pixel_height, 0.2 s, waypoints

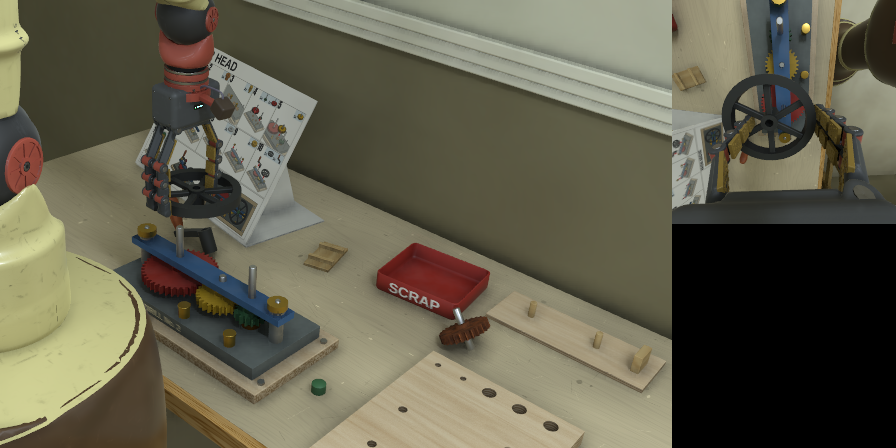R -183 610 1166, -1 100 0, -64 -1 -77, 94. Base. Camera 823, 4 48 87, 100 -8 0

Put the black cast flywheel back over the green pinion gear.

R206201221500500499486 B500500500
